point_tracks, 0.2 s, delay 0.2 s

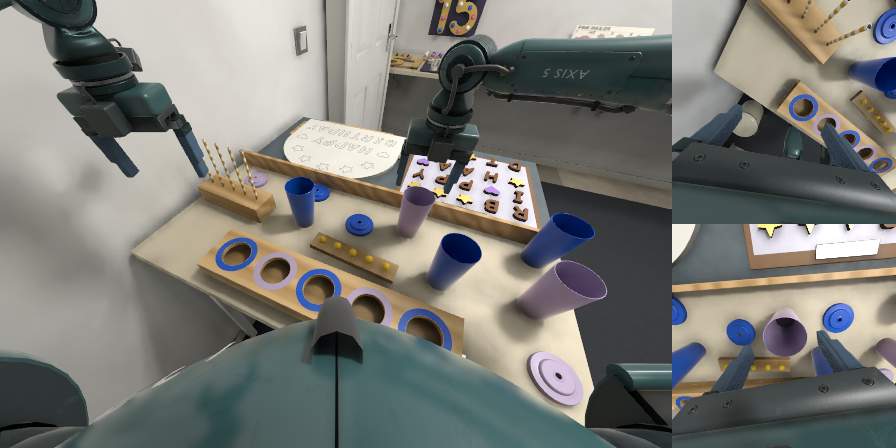R 184 -87 473, -1 66 75, 97 20 -17, 88. L -286 -93 374, 0 66 75, 100 0 0, 110. Base. Head 0 48. Camera 1300, 0 -67 -74
0: (443.3, 125.6, 0.383)
1: (396.5, 177.5, 0.482)
2: (449.3, 186.1, 0.464)
10: (109.9, 87.2, 0.284)
11: (202.8, 167.4, 0.374)
12: (125.1, 167.4, 0.374)
base: (0.000, 0.000, 0.000)
head: (0.002, 0.839)

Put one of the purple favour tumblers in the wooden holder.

0: (433.8, 153.2, 0.421)
1: (392.3, 196.1, 0.520)
2: (441.0, 204.7, 0.502)
10: (110.1, 87.2, 0.285)
11: (203.0, 167.4, 0.374)
12: (125.3, 167.4, 0.374)
head: (0.004, 0.838)
